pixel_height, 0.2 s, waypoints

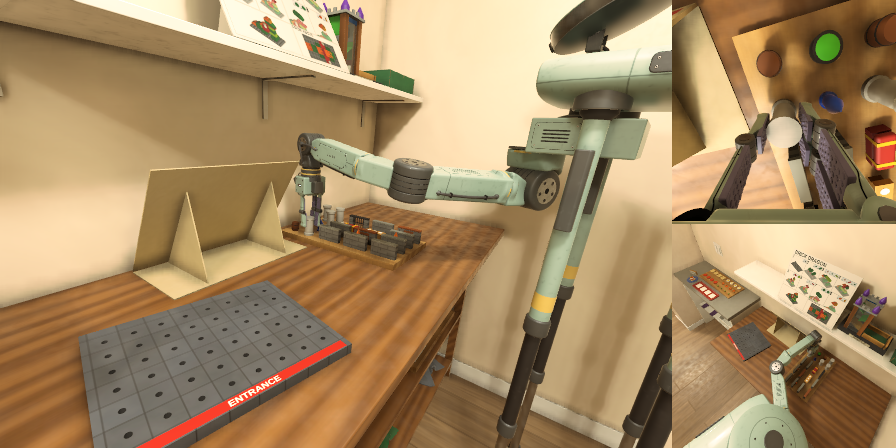R -73 288 995, 0 100 0, 77 0 63, 32. Base. Camera 355, 2 28 96, 100 -6 0

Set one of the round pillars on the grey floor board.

R308219067500501500468 B500500500
